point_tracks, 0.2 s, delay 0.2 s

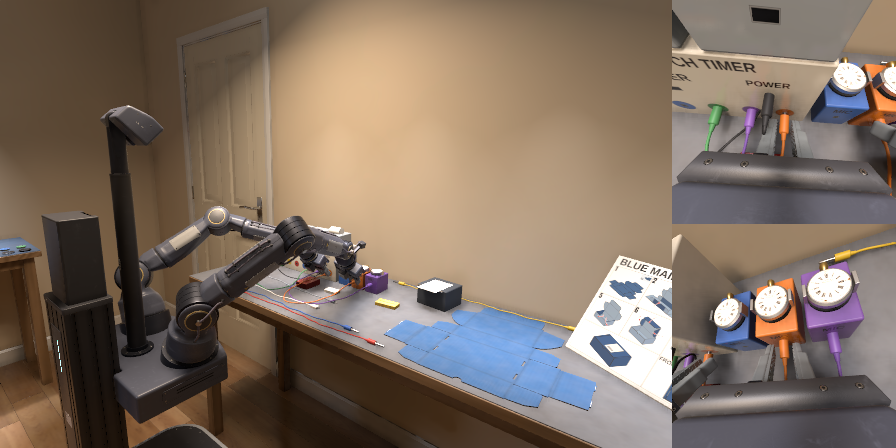R 73 221 1510, 24 60 76, 75 38 -55, 24. L -46 204 1599, 44 61 66, 76 14 -63, 19. Base. Camera 560, 1 -98 -20
0: (346.7, 262.8, 1.419)
1: (349.1, 276.1, 1.522)
2: (357.7, 281.2, 1.498)
10: (310.4, 255.8, 1.519)
11: (327.6, 272.4, 1.587)
12: (320.7, 270.4, 1.611)
base: (0.000, 0.000, 0.000)

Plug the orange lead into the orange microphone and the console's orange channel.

10: (310.2, 255.8, 1.518)
11: (325.7, 272.0, 1.591)
12: (322.1, 271.0, 1.604)
